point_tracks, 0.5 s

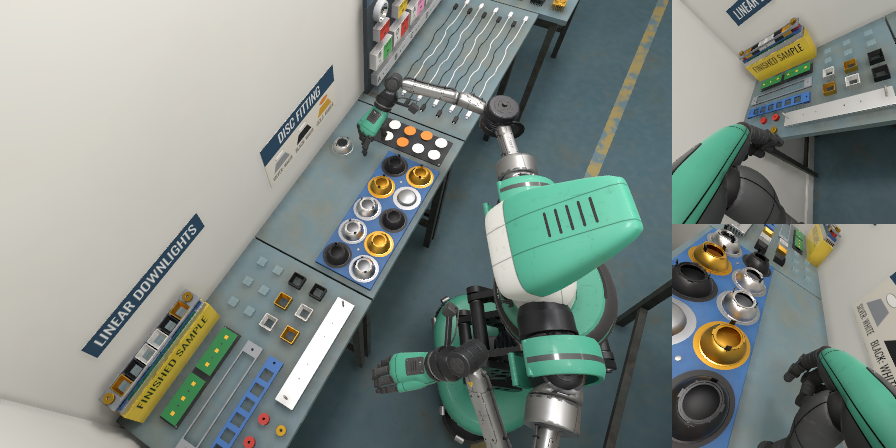R 127 -262 1567, 8 50 86, -72 62 -29, 49, tips 15 3 124, 15 90 125, 6 43 74, -10 40 66, -21 39 59. L 152 331 1046, 7 49 87, 100 -2 -7, 96, tips 15 12 123, 21 -106 124, 4 -106 125, -13 -107 122, -28 -104 102. Base. Camera 1318, -7 -49 -87
0: (372.6, 119.9, 1.463)
1: (380.2, 138.7, 1.577)
2: (365.7, 150.6, 1.557)
3: (0.015, 0.003, 0.124)
4: (0.015, 0.090, 0.125)
5: (0.006, 0.043, 0.074)
6: (-0.010, 0.040, 0.066)
7: (-0.021, 0.039, 0.059)
10: (406.6, 358.2, 0.942)
11: (429.4, 371.4, 1.042)
12: (377.0, 371.1, 1.050)
13: (0.015, 0.012, 0.123)
14: (0.021, -0.106, 0.124)
15: (0.004, -0.106, 0.125)
16: (-0.013, -0.107, 0.122)
17: (-0.028, -0.104, 0.102)
base: (0.000, 0.000, 0.000)

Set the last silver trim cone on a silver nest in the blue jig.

0: (345.3, 109.9, 1.494)
1: (356.4, 131.2, 1.603)
2: (337.9, 138.0, 1.594)
5: (0.006, 0.043, 0.075)
7: (-0.021, 0.039, 0.060)
10: (406.7, 358.3, 0.942)
11: (429.5, 371.5, 1.042)
12: (377.1, 371.3, 1.050)
